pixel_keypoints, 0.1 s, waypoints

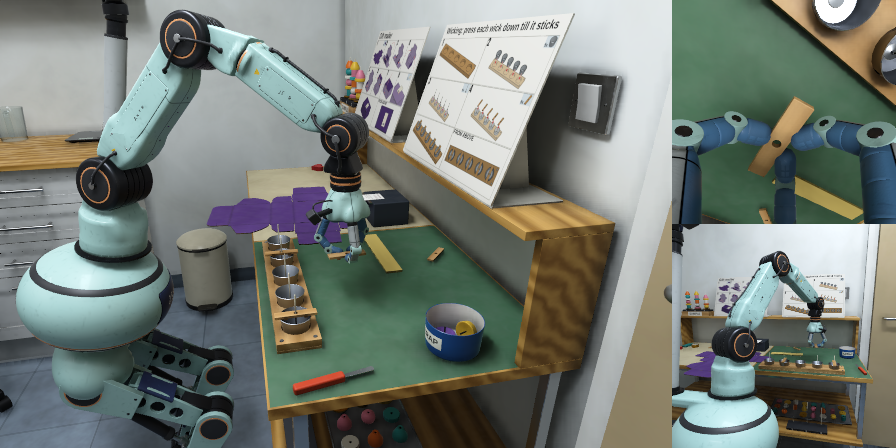R 21 68 915, 1 93 38, -30 -36 89, 17, tips 0 -20 132, 12 8 131, -12 8 131. Base. Camera 503, -1 -93 -38

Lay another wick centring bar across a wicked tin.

R470470480473558489471549475t500503498i498498499m501498499 B500500500
